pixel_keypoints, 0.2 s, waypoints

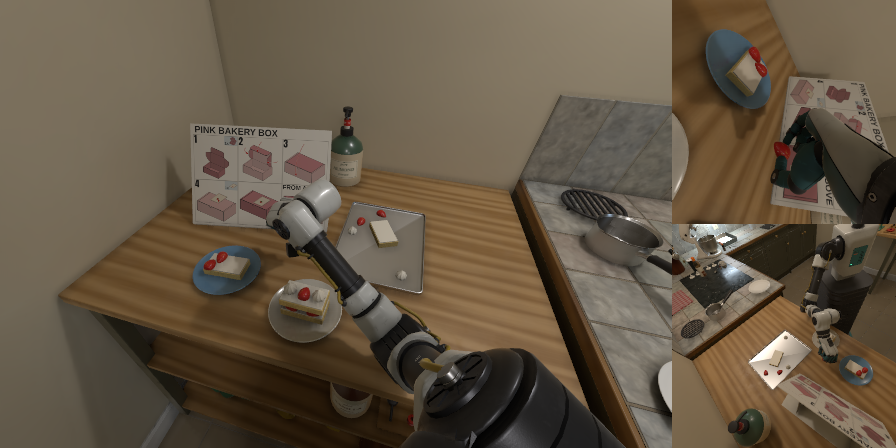R -122 24 752, 8 42 90, -94 -27 21, 10, tips 18 27 106, 18 60 108, 7 44 69, -10 41 62, -21 40 56. Base. Head -45 37. Camera 1446, 3 -77 -64

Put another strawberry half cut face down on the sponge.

R417491457436523466428521463t499501499i500498499m500500500r500500500l501500500 B500500500 E500500
